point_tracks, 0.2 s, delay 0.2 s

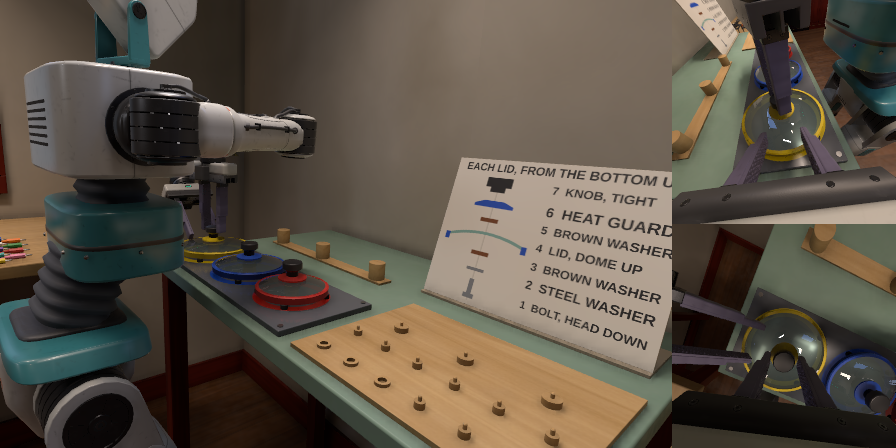R -318 6 1102, -5 98 20, 82 15 -55, 48. L -365 23 1162, 46 76 -46, -77 9 -63, 60. Base. Camera 308, 4 -98 -19
0: (212.2, 179.2, 1.079)
1: (204.1, 223.4, 1.121)
2: (221.4, 227.4, 1.084)
10: (188.8, 199.1, 1.217)
11: (187.5, 232.8, 1.137)
12: (215.8, 229.8, 1.187)
base: (0.000, 0.000, 0.000)

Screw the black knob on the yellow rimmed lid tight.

0: (212.2, 179.3, 1.079)
1: (198.8, 225.5, 1.092)
2: (226.0, 225.3, 1.112)
10: (188.7, 200.1, 1.218)
11: (187.3, 234.1, 1.138)
12: (215.5, 231.1, 1.188)
